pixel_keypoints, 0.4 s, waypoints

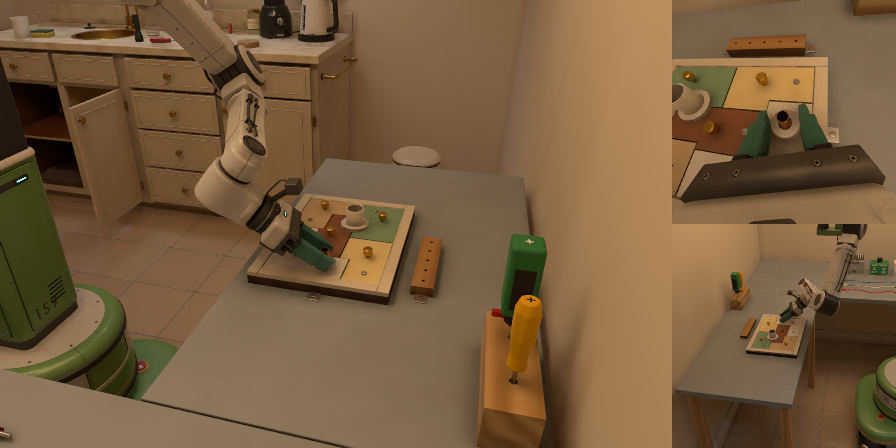R -21 59 958, 78 55 30, 0 48 -88, 41. Base. Camera 560, 0 -88 -48

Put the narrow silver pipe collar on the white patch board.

R435494501488531507487563495 B500500500
